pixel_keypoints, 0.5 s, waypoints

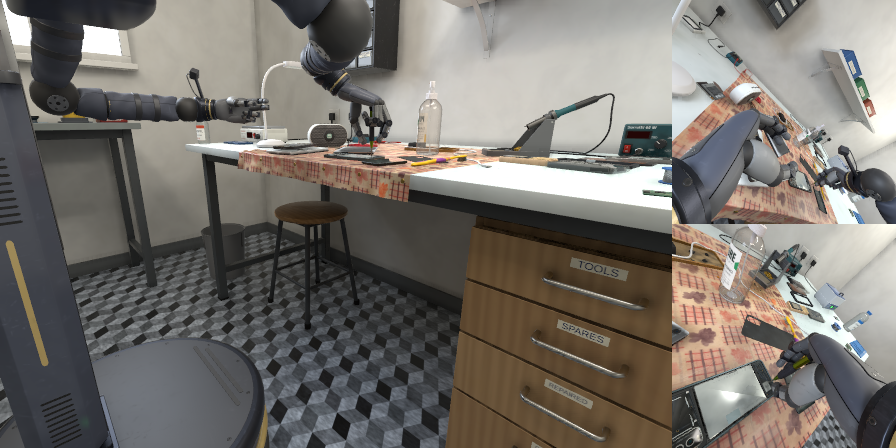R 88 -213 843, 15 94 30, 98 -11 -14, 23, tips 15 28 124, 23 66 125, 6 66 125, -10 40 66, -22 39 59. L -229 -357 1012, 85 15 -50, -53 25 -81, 35, tips 15 -22 124, 24 -72 125, 6 -72 125, -10 -40 66, -22 -39 59. Base. Camera 856, 0 -96 -29

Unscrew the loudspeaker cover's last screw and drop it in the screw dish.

R528300502528377500541375502t500506500i500494500m500493500r500501499l500500500 L395322501418320504428321497t500499500i500500500m500500500r500500500l500500499 B500500500
